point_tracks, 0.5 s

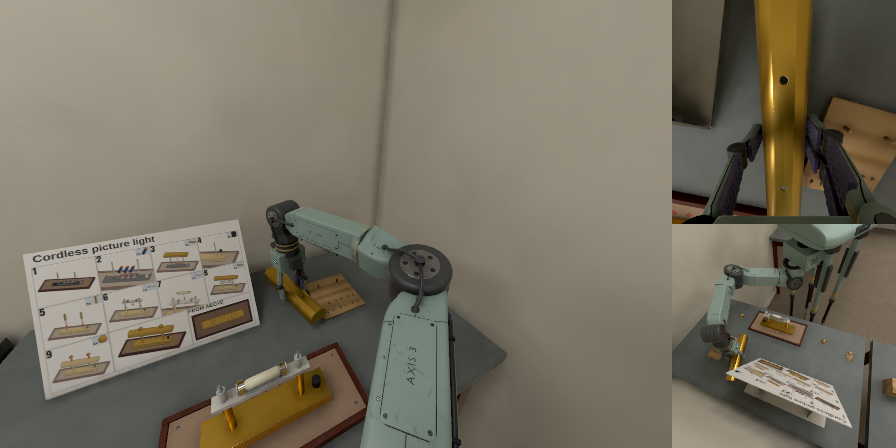R -134 200 684, 0 91 42, 74 -28 61, 51. Base. Camera 518, 0 -91 -41
0: (287.4, 255.0, 0.634)
1: (280.6, 293.9, 0.663)
2: (300.8, 283.1, 0.706)
base: (0.000, 0.000, 0.000)

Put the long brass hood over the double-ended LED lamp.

0: (302.1, 259.5, 0.513)
1: (300.0, 308.7, 0.536)
2: (309.9, 291.5, 0.590)
